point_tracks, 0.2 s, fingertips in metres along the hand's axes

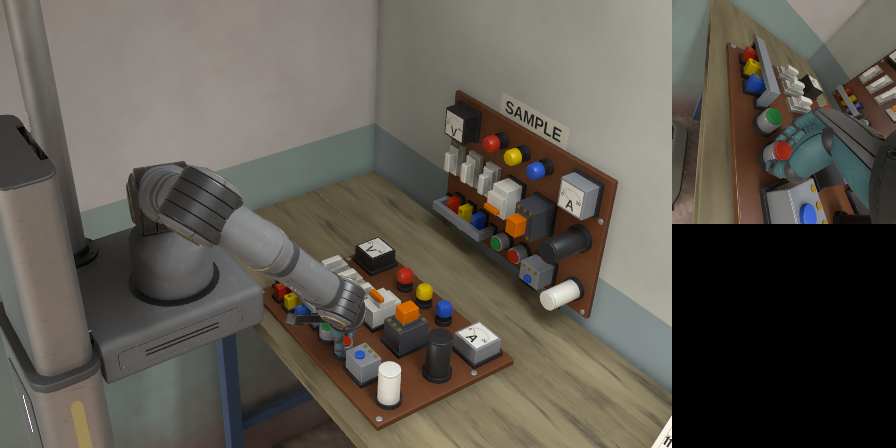R 11 208 1562, -4 81 59, 22 -57 80, 24, tips 12 19 104, 17 56 105, 3 57 105. Base. Camera 1081, 0 -83 -56
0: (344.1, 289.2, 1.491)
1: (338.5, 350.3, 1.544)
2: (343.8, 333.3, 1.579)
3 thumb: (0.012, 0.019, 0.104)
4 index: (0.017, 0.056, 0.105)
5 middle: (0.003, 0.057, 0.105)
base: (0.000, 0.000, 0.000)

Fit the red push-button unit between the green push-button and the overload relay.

0: (343.9, 287.2, 1.487)
1: (339.1, 346.0, 1.545)
2: (342.9, 333.9, 1.570)
